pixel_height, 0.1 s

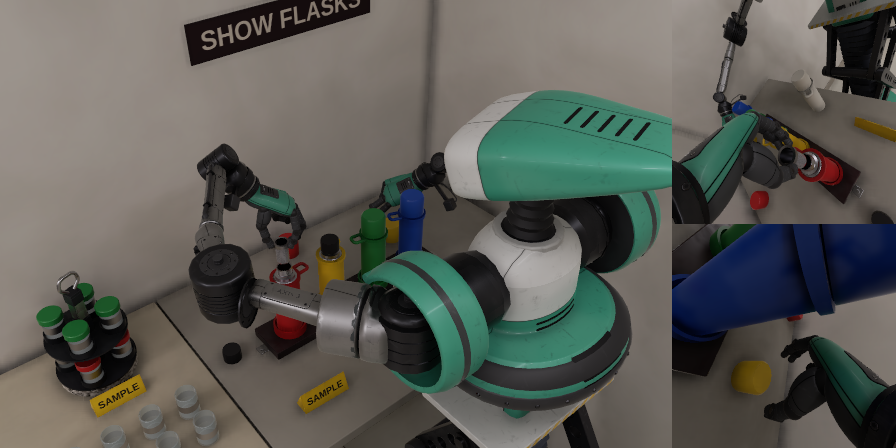R 115 1028 1429, -17 86 47, -95 0 -33, 78, tips 15 0 124, 24 93 126, 6 93 125, -10 40 66, -22 39 60. L -142 839 1070, 0 100 0, -99 0 -16, 26, tips 16 -24 125, 24 -64 126, 6 -67 125, -10 -43 56, -22 -42 51. Base. Camera 1116, -2 60 80, 100 3 0

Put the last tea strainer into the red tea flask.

R391210089500500500501t500500500i500500500m500501501r501500500l500500500 L281242273499500500485t501487498i499507498m500504498r500500500l501500500 B500500500
